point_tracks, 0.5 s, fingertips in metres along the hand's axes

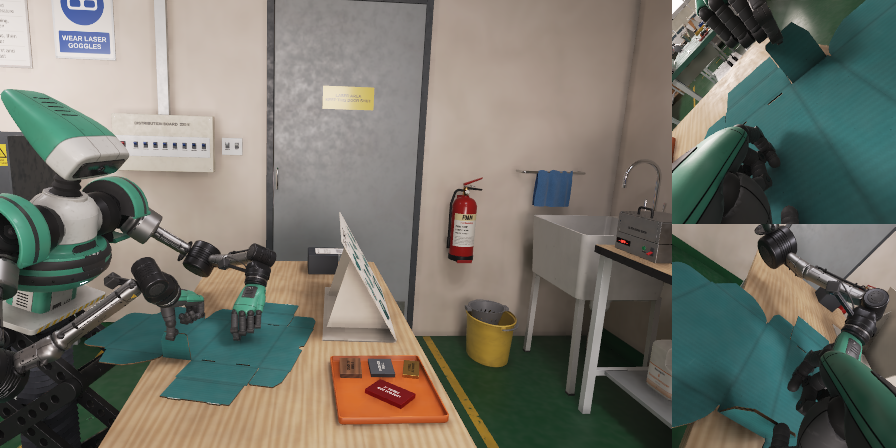R -354 248 1132, 2 93 36, 20 -35 91, 21, tips 16 23 104, 16 76 108, 6 44 74, -10 40 66, -22 39 60. L -241 294 1275, -3 99 16, 16 -15 97, 27, tips 16 -18 106, 16 -76 107, 6 -44 75, -10 -40 66, -22 -39 59. Base. Camera 546, 3 -98 -20
0: (173.5, 284.5, 1.089)
1: (176.1, 336.1, 1.113)
2: (184.9, 326.1, 1.151)
3 thumb: (0.016, 0.023, 0.104)
4 index: (0.016, 0.076, 0.108)
5 middle: (0.006, 0.044, 0.074)
6 ring: (-0.010, 0.040, 0.066)
7 little: (-0.022, 0.039, 0.060)
10: (241.9, 291.9, 1.255)
11: (245.0, 333.2, 1.298)
12: (238.6, 340.1, 1.252)
13 thumb: (0.016, -0.018, 0.106)
14 index: (0.016, -0.076, 0.107)
15 middle: (0.006, -0.044, 0.075)
16 ring: (-0.010, -0.040, 0.066)
17 little: (-0.022, -0.039, 0.059)
base: (0.000, 0.000, 0.000)

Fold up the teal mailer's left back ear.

0: (190.0, 287.2, 1.162)
1: (191.5, 335.8, 1.185)
2: (200.1, 325.3, 1.227)
3 thumb: (0.015, 0.019, 0.106)
7 little: (-0.021, 0.039, 0.060)
10: (242.8, 297.4, 1.260)
11: (245.1, 338.6, 1.302)
12: (238.5, 345.8, 1.254)
13 thumb: (0.019, -0.016, 0.108)
14 index: (0.016, -0.076, 0.108)
17 little: (-0.021, -0.039, 0.059)
